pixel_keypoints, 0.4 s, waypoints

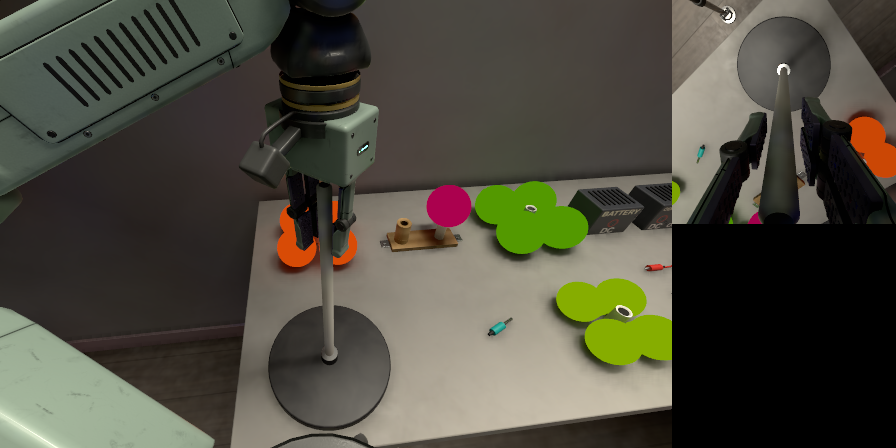R -12 12 352, 0 75 67, -82 -38 42, 28. Base. Head -6 42. Camera 566, 0 -74 -67

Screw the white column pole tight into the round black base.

R485369500500522511478507490 B500500500
